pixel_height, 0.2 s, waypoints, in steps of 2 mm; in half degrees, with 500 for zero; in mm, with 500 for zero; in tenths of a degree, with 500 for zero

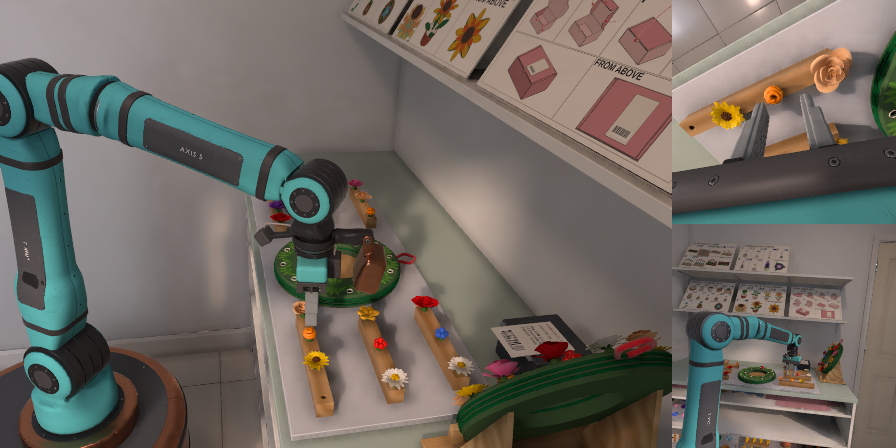R -17 565 764, 0 100 1, 1 -1 100, 35. Base. Camera 1499, 2 46 89, 100 -4 0

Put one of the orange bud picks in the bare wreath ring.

R308314466499500500500 B500500500
